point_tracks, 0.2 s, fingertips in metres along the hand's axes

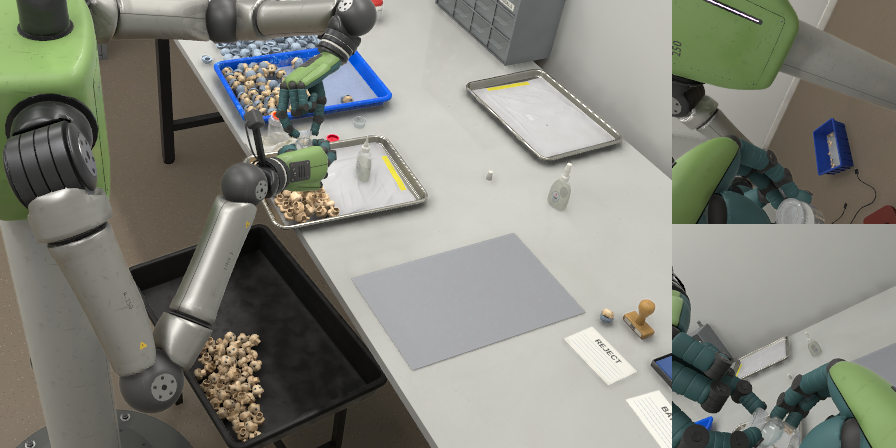R -56 -137 1541, -8 -30 95, 100 -3 7, 26, tips 15 26 124, 23 67 125, 6 67 124, -10 43 56, -22 42 51. L -58 -171 1538, 4 98 21, 91 -12 39, 24, tips 16 -27 125, 24 -66 125, 6 -66 126, -10 -40 66, -21 -40 60. Camera 1233, 8 -75 -65
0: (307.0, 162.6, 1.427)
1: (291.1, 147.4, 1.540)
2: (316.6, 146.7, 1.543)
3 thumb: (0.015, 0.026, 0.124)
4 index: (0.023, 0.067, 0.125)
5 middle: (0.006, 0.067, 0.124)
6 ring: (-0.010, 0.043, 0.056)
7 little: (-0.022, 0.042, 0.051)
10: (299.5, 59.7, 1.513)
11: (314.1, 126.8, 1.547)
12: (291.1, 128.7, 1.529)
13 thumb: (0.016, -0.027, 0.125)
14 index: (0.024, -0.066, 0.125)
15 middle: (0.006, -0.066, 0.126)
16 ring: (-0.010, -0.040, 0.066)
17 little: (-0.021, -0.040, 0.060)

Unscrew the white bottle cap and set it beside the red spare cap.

0: (307.0, 162.5, 1.427)
1: (295.1, 147.2, 1.540)
2: (312.5, 146.7, 1.542)
3 thumb: (0.017, 0.043, 0.119)
4 index: (0.022, 0.056, 0.122)
5 middle: (0.006, 0.059, 0.122)
6 ring: (-0.010, 0.044, 0.055)
7 little: (-0.021, 0.042, 0.051)
10: (299.5, 59.8, 1.513)
11: (313.8, 126.8, 1.547)
12: (291.4, 128.7, 1.530)
13 thumb: (0.015, -0.027, 0.124)
14 index: (0.024, -0.064, 0.125)
15 middle: (0.006, -0.064, 0.125)
